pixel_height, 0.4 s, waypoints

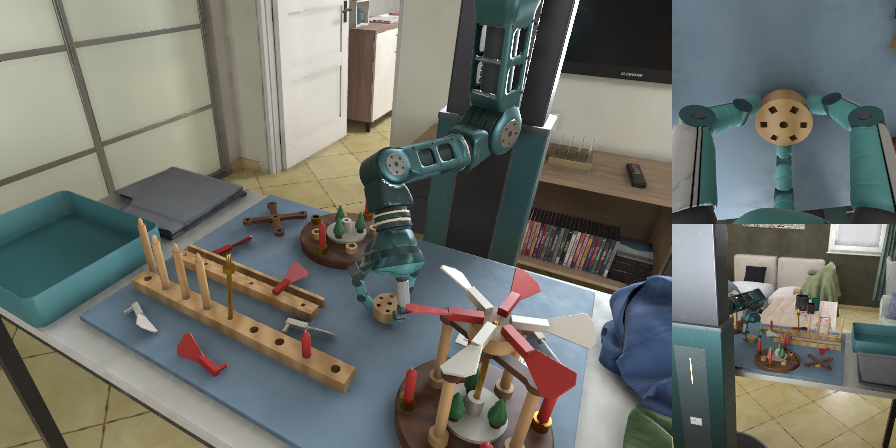R 98 530 598, 0 100 -1, -24 1 97, 51, tips 0 -34 152, 29 17 152, -30 17 152. Base. Camera 566, 0 52 86, 100 -1 0

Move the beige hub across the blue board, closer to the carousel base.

R388307029500500500485t500517494i478487490m523487490 B500500500
